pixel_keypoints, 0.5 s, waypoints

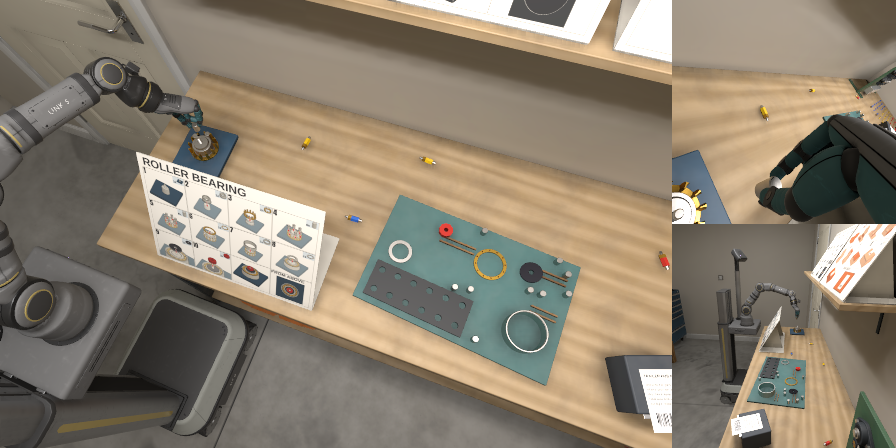R -335 -239 990, 5 36 93, 100 -7 -3, 4, tips 12 27 105, 13 48 106, 6 37 54. Base. Camera 1871, -5 -36 -93

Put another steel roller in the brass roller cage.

R346326571361370563368370564t501508498i501492497m500500500
